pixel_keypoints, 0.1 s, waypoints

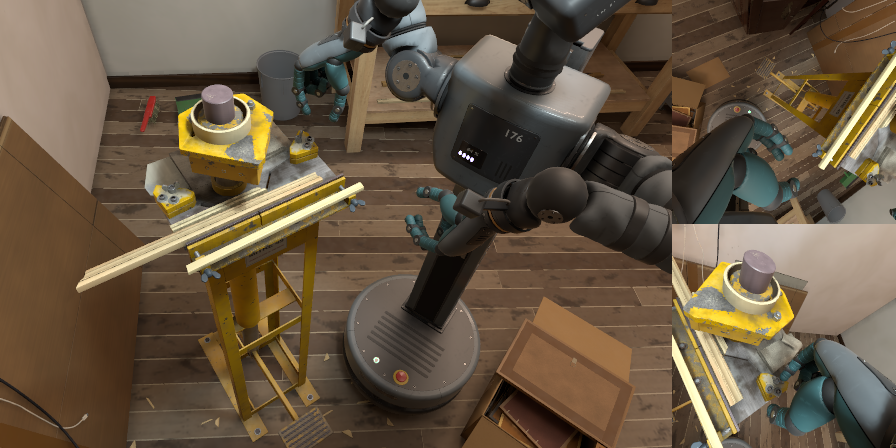R -27 -185 786, -3 73 69, -92 -29 27, 20, tips 15 22 124, 15 71 126, 6 43 74, -10 40 66, -22 39 60. L 126 -24 721, -45 -45 77, 18 -89 -41, 29, tips 15 -25 124, 23 -69 125, 7 -69 125, -10 -40 66, -21 -39 60. Camera 1650, 8 -61 -79

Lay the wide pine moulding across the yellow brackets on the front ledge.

R478260518486369510469359515t500500500i500500500m500500500r500500499l500500500 L633547573582458537575496547t500500500i500500500m500500500r500500500l500500500
